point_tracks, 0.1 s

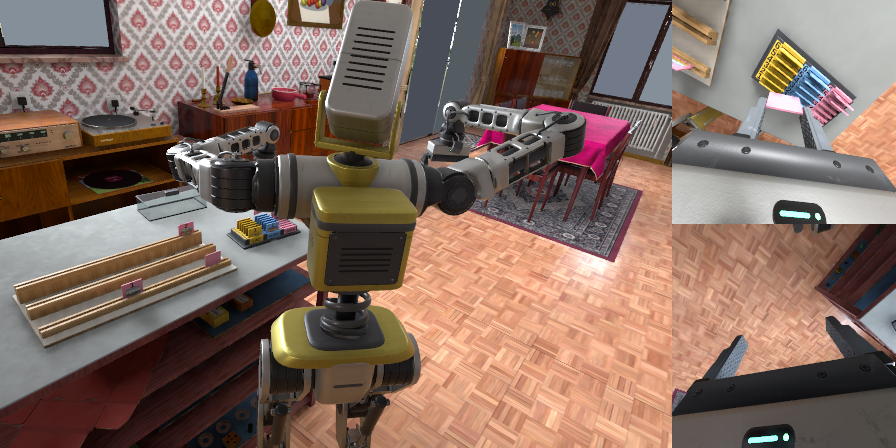R 307 -119 1242, -10 89 44, -98 -1 -21, 110. L -236 -77 1327, -15 92 35, 41 -27 87, 47. Base. Camera 684, 10 -89 -44
0: (448.9, 142.5, 1.188)
1: (460.0, 183.0, 1.255)
2: (419.0, 181.7, 1.228)
10: (263.0, 160.9, 1.284)
11: (265.6, 196.0, 1.356)
12: (253.4, 200.7, 1.297)
base: (0.000, 0.000, 0.000)

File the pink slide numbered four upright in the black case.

0: (448.9, 142.5, 1.188)
1: (460.0, 183.0, 1.256)
2: (419.0, 181.7, 1.228)
10: (270.9, 159.7, 1.305)
11: (273.2, 194.7, 1.374)
12: (259.8, 198.0, 1.323)
